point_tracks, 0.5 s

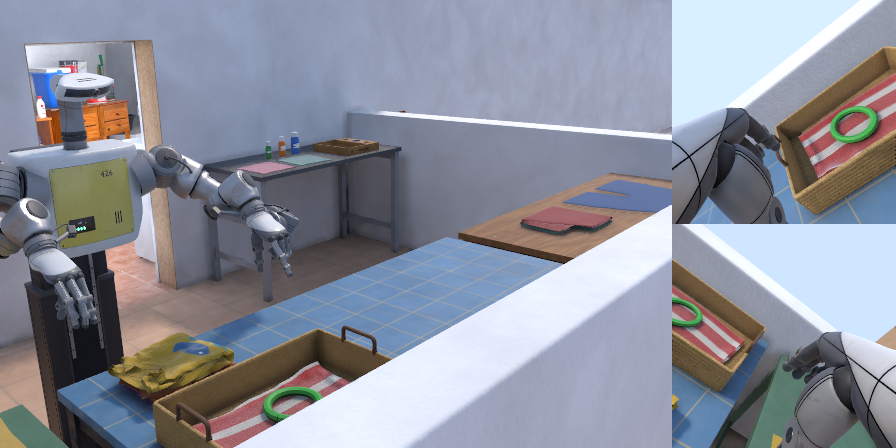R -536 189 1362, 15 98 16, 70 1 -72, 104, tips 9 -10 133, 25 112 135, 7 112 136, -12 113 132. L -156 115 1641, 14 98 17, -70 -3 71, 73, tips 9 10 133, 16 -112 134, 7 -47 80, -11 -43 72. Base. Camera 810, -3 -96 -28
0: (62.5, 258.3, 1.343)
1: (63.1, 311.5, 1.407)
2: (87.9, 318.1, 1.318)
3: (0.009, -0.010, 0.133)
4: (0.025, 0.112, 0.135)
5: (0.007, 0.112, 0.136)
6: (-0.012, 0.113, 0.132)
10: (264.4, 222.2, 1.620)
11: (260.5, 268.0, 1.674)
12: (284.2, 270.8, 1.608)
13: (0.009, 0.010, 0.133)
14: (0.016, -0.112, 0.134)
15: (0.007, -0.047, 0.080)
16: (-0.011, -0.043, 0.072)
base: (0.000, 0.000, 0.000)

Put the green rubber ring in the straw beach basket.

0: (62.8, 258.1, 1.344)
1: (63.2, 311.4, 1.407)
2: (88.0, 317.9, 1.318)
4: (0.025, 0.113, 0.135)
5: (0.007, 0.112, 0.135)
6: (-0.012, 0.113, 0.131)
10: (262.8, 208.7, 1.687)
11: (259.7, 253.4, 1.740)
12: (282.2, 255.0, 1.672)
15: (0.007, -0.047, 0.081)
